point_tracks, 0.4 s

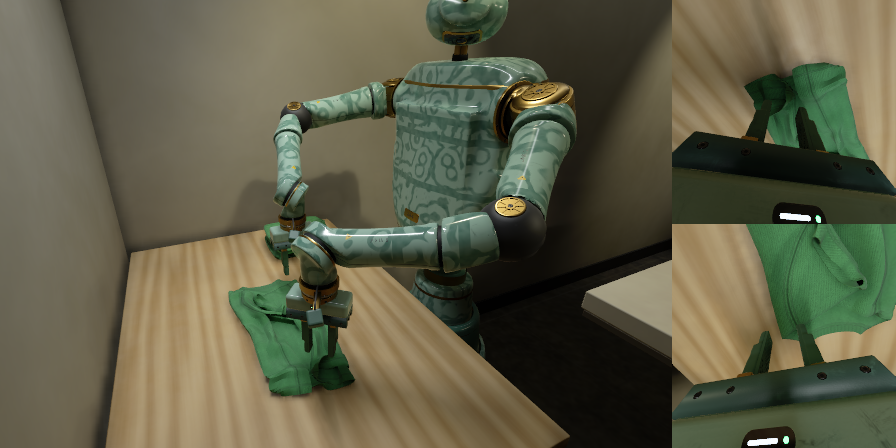R -109 118 958, 0 92 40, -93 15 -34, 36. L -30 231 680, -1 91 41, -96 -11 24, 35. Base. Camera 560, 0 -92 -40
0: (291.8, 226.0, 0.910)
1: (303.9, 265.2, 0.967)
2: (283.6, 269.2, 0.948)
10: (318.4, 292.5, 0.631)
11: (305.4, 342.7, 0.686)
12: (333.2, 348.4, 0.673)
base: (0.000, 0.000, 0.000)

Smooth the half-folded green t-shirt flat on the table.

0: (291.7, 229.0, 0.912)
1: (303.7, 267.9, 0.970)
2: (283.5, 271.9, 0.951)
10: (318.0, 301.6, 0.636)
11: (305.2, 350.8, 0.691)
12: (332.8, 356.6, 0.678)
